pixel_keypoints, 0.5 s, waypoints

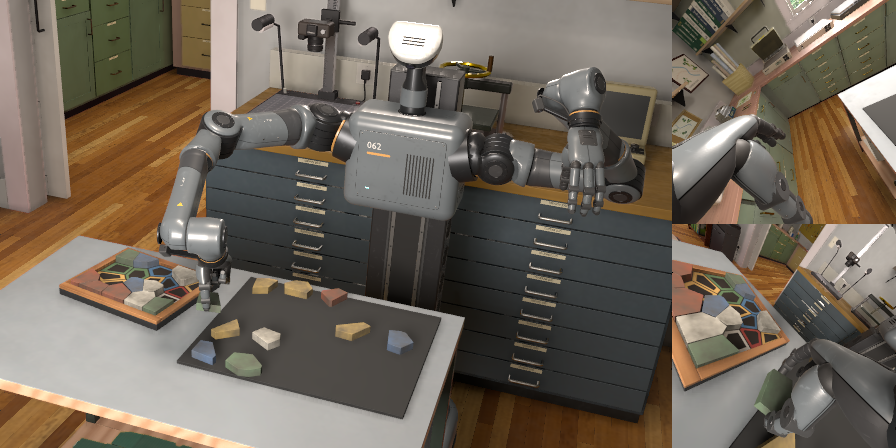R -277 158 1789, -6 91 40, 5 -40 92, 36, tips 17 10 123, 27 80 125, 6 45 63, -14 43 56. L 468 -56 1622, -6 90 42, 1 -42 91, 96, tips 17 13 122, 29 -106 123, 6 -107 125, -18 -107 121. Base. Camera 990, 6 -90 -42

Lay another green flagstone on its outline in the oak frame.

R342509532334585537348576525t501508500i499492499m500500500r500500500 L744372500 B500500500
